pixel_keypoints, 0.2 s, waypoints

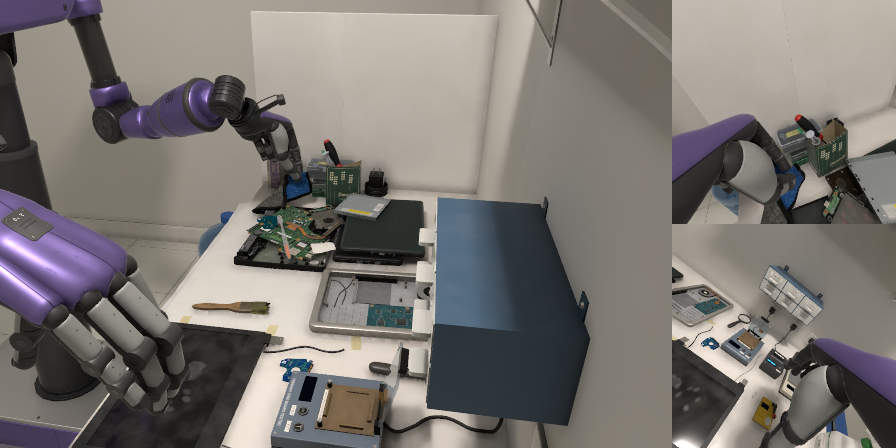R -296 172 684, 0 89 46, 99 8 -15, 168, tips 26 -19 216, 37 182 218, 7 183 219, -22 184 213, -49 181 180. L -118 -153 1655, 38 84 38, -16 47 -87, 0, tips 28 -70 215, 28 -100 217, 11 -79 110, -18 -75 98, -39 -74 89. Camera 725, 0 -89 -46

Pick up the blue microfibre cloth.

R242584501194692501333718500t500500500i500500500m500500500r500500500l500500500 L441344479455403476459398481t499496499i501505499m500501500r499500500l501500500
